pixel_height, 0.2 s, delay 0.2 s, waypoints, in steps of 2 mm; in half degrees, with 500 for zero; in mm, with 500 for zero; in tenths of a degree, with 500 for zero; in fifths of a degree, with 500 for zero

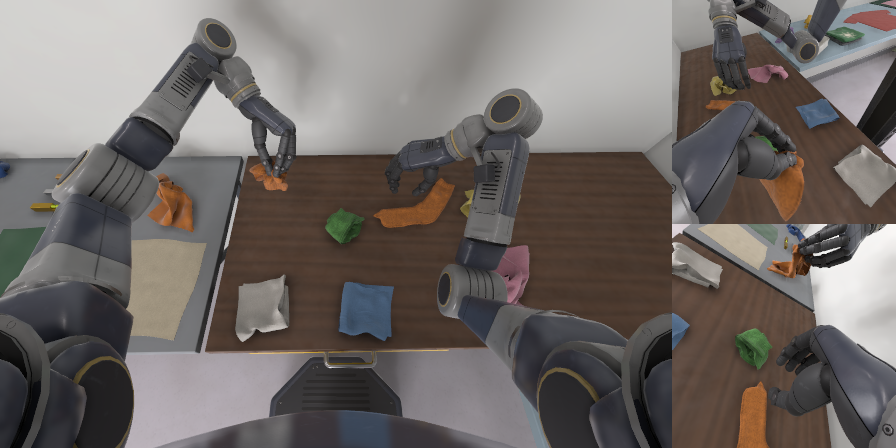R 158 477 397, -6 100 1, -96 -6 26, 30, tips 15 24 124, 22 70 126, 4 69 125, -12 70 121, -27 72 110. L -126 415 397, -7 86 -51, -99 0 14, 0, tips 15 -38 125, 21 -51 126, 9 -52 126, -13 -47 122, -28 -49 109. Base. Head 0 57. Camera 1471, 0 84 54, 100 0 0

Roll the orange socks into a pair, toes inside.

R406188496500500500501t499499499i500500500m500499500r499500500l500500500 L272164534499500500500t505457476i497525487m497513493r500500499l500500500 B499500500
